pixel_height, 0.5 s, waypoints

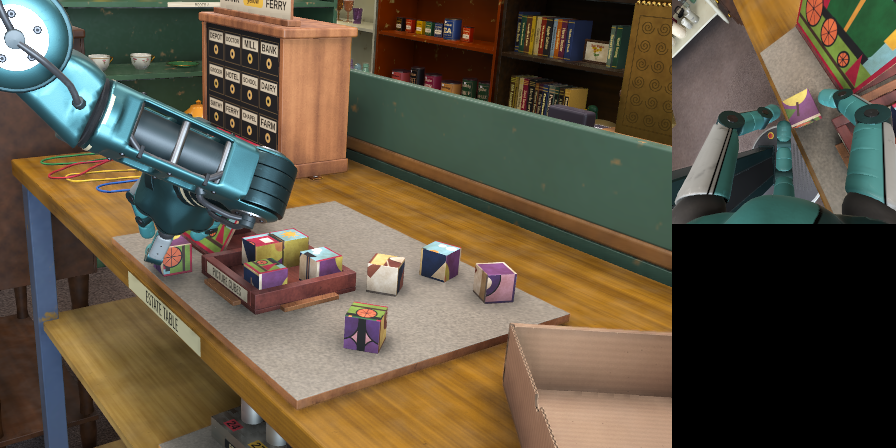R -206 346 925, -37 71 60, 75 61 -26, 38, tips 0 -14 152, 46 27 153, -12 7 152. Base. Camera 406, 1 33 95, 100 -4 0

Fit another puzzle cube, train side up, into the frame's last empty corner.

R157254038500500500499t500500500i500500500m500500500 B501500500
